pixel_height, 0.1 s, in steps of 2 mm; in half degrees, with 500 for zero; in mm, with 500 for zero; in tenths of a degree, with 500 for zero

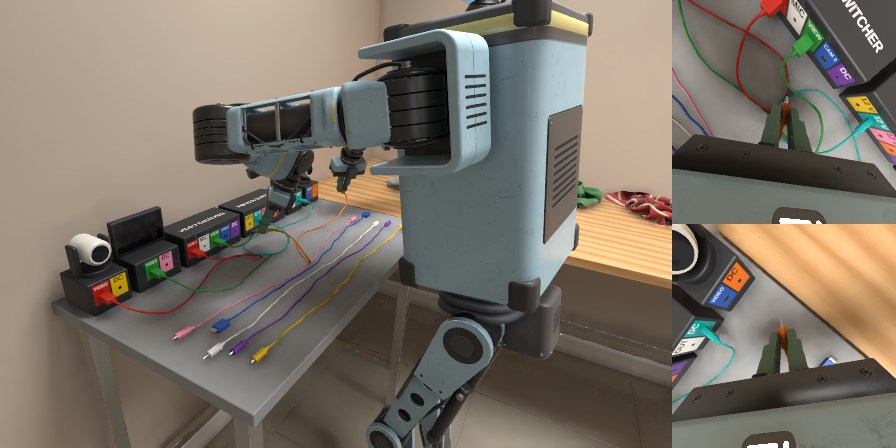R 37 434 1336, -16 91 39, 92 0 38, 11. L -176 435 978, -41 91 -6, -14 0 99, 11. Base. Camera 1320, 1 39 92, 100 -4 0

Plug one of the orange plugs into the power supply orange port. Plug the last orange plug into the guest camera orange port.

R339186443500484500489 L272219443500516500489 B500500500
